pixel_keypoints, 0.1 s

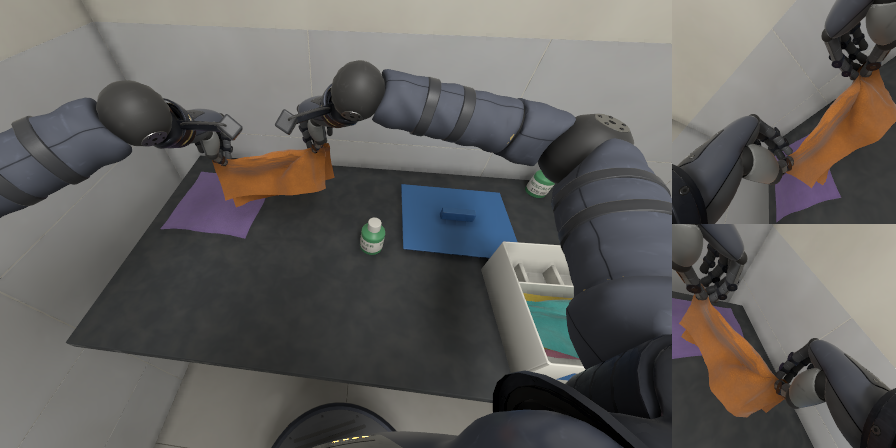R -46 -165 579, -5 45 89, -51 -78 37, 0, tips 16 41 123, 21 56 125, 4 57 125, -13 52 122, -27 55 109. L -226 -132 551, -5 46 89, -7 88 -46, 0, tips 16 -41 123, 21 -56 124, 5 -56 124, -12 -53 122, -27 -54 109. Base. Head -15 50. Camera 605, 0 -64 -77

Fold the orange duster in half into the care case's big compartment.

R477308499480385501476378497t500507498i500494498m500498499r500500500l500500500 L364326500386406500389395500t500493497i499504498m500501499r500499500l500500500 B500500444
